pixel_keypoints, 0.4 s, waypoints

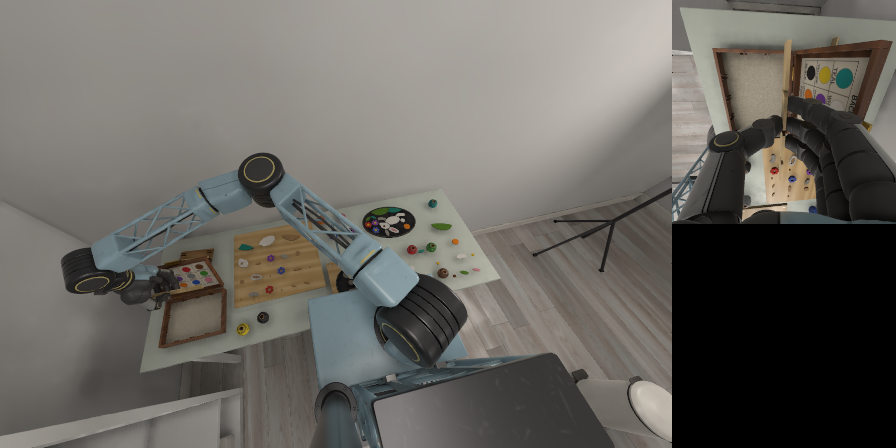R -593 237 778, -2 46 89, -21 -87 45, 0, tips 0 -11 174, 30 9 177, 0 10 177, -30 10 177. Base. Head -12 57. Camera 977, 0 -54 -84

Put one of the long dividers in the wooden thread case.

R327638581348646571348638570t500526485i500486493m500486493r500486493 B500500500
